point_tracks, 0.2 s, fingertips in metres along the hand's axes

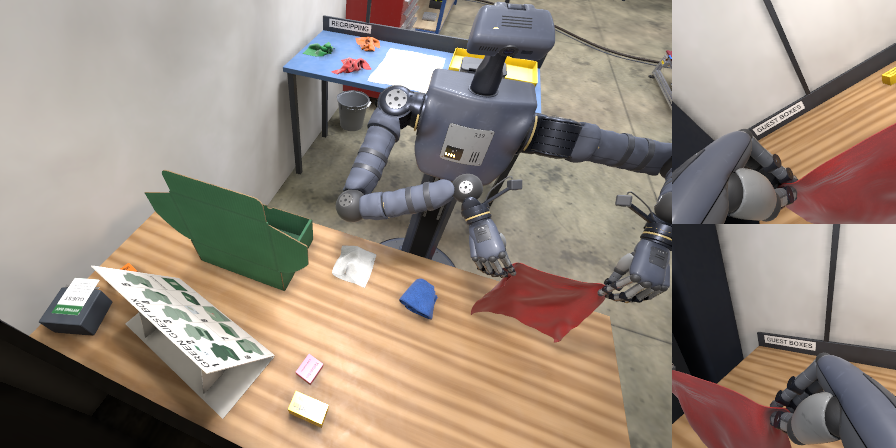R 420 112 809, 59 72 37, -28 61 -74, 0, tips 15 40 125, 22 51 126, 4 48 126, -13 47 122, -28 49 109. L 615 153 756, -27 69 67, 37 -57 73, 0, tips 15 -41 124, 22 -51 126, 4 -47 126, -13 -47 121, -28 -49 109. Base. Camera 962, 2 -65 -76
0: (487.2, 234.0, 0.764)
1: (507.2, 266.0, 0.817)
2: (508.1, 271.9, 0.802)
3 thumb: (0.015, 0.040, 0.125)
4 index: (0.022, 0.051, 0.126)
5 middle: (0.004, 0.048, 0.126)
6 ring: (-0.013, 0.047, 0.122)
7 little: (-0.028, 0.049, 0.109)
10: (654.1, 257.6, 0.675)
11: (604.7, 287.1, 0.763)
12: (606.7, 293.4, 0.748)
13 thumb: (0.015, -0.041, 0.124)
14 index: (0.022, -0.051, 0.126)
15 middle: (0.004, -0.047, 0.126)
16 ring: (-0.013, -0.047, 0.121)
17 little: (-0.028, -0.049, 0.109)
base: (0.000, 0.000, 0.000)

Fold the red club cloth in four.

0: (489.1, 229.6, 0.760)
1: (507.3, 262.4, 0.814)
2: (508.3, 268.2, 0.799)
3 thumb: (0.016, 0.055, 0.120)
4 index: (0.020, 0.041, 0.122)
5 middle: (0.004, 0.043, 0.124)
7 little: (-0.028, 0.048, 0.109)
10: (655.9, 258.8, 0.682)
11: (604.1, 286.5, 0.771)
12: (606.2, 292.9, 0.756)
13 thumb: (0.017, -0.055, 0.119)
14 index: (0.021, -0.042, 0.123)
15 middle: (0.005, -0.043, 0.123)
16 ring: (-0.013, -0.046, 0.121)
17 little: (-0.028, -0.050, 0.109)
